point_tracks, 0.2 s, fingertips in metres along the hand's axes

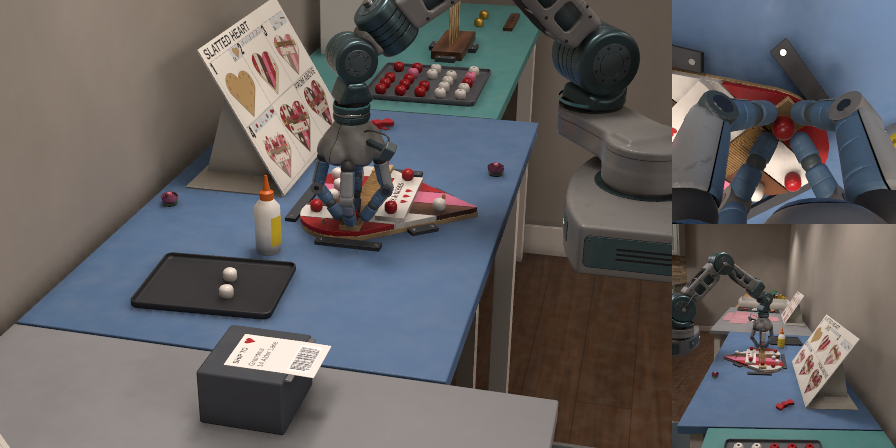R 27 -22 1830, 1 91 41, -99 -6 15, 25, tips 0 -22 157, 22 0 158, 0 22 157, -23 0 157. Base. Camera 783, -1 -91 -41
0: (350.7, 141.6, 1.781)
1: (364.6, 210.7, 1.827)
2: (337.7, 209.2, 1.834)
3 thumb: (0.000, -0.022, 0.157)
4 index: (0.022, 0.000, 0.158)
5 middle: (0.000, 0.022, 0.157)
6 ring: (-0.023, 0.000, 0.157)
base: (0.000, 0.000, 0.000)

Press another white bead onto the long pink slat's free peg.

0: (350.7, 141.0, 1.780)
1: (365.4, 210.2, 1.826)
2: (336.7, 208.6, 1.833)
3 thumb: (0.000, -0.024, 0.157)
4 index: (0.024, 0.000, 0.157)
5 middle: (0.000, 0.023, 0.157)
